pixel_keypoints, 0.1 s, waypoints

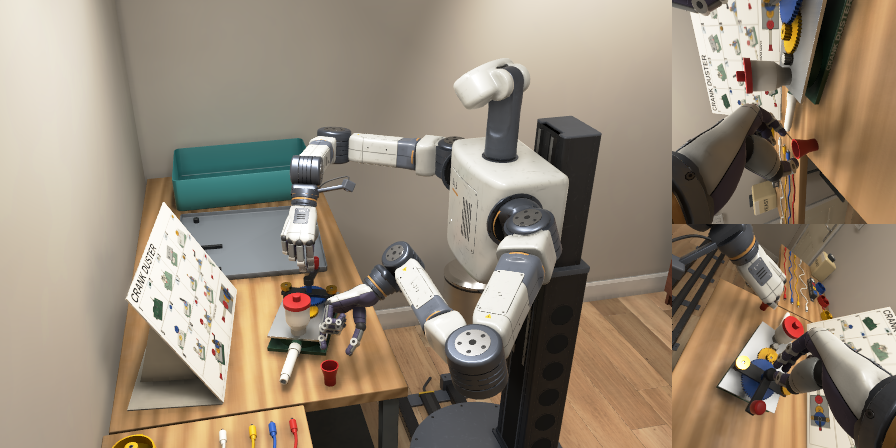R -65 96 1543, 2 89 45, -15 45 -88, 2, tips 15 37 125, 24 53 126, 6 55 125, -10 40 66, -21 40 59. L 1 255 1379, -23 94 -25, 94 14 -32, 26, tips 15 -19 124, 15 -75 125, 6 -44 74, -10 -40 66, -21 -39 60. Base. Camera 926, -2 -89 -45

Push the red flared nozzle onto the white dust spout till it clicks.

R469499507472564505471569509t500506500i500497500m500496500r500500500l500500500 L512608521511692514488685514t500501500i500499500m500500500r500500500l500500500 B500500500
